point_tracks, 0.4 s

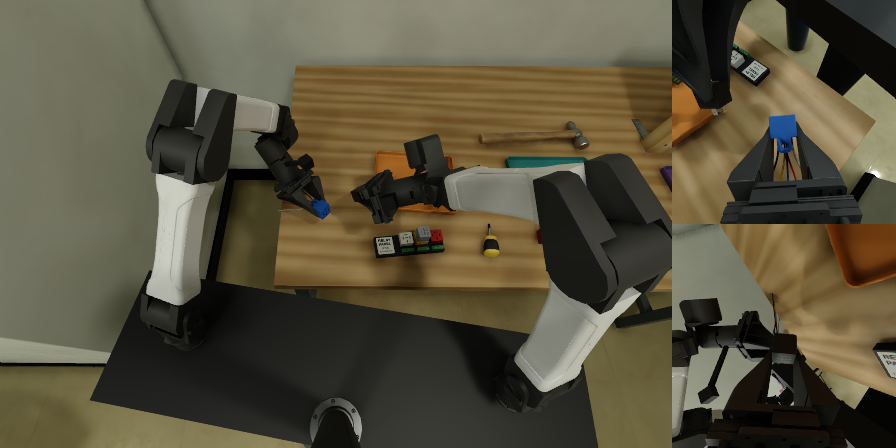R 59 -69 726, -82 14 55, 37 87 33, 27. L -37 -36 734, 50 76 41, -67 64 -38, 29. Camera 726, 0 -46 -89
0: (409.6, 182.6, 0.661)
1: (356.8, 184.3, 0.718)
2: (363.7, 202.6, 0.734)
10: (290.7, 164.7, 0.685)
11: (311.8, 214.2, 0.725)
12: (326.2, 201.2, 0.744)

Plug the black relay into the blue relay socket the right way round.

0: (412.3, 211.3, 0.621)
1: (352.2, 209.4, 0.652)
2: (357.6, 224.0, 0.678)
10: (282.2, 168.3, 0.672)
11: (309.2, 216.8, 0.704)
12: (321.7, 204.2, 0.722)
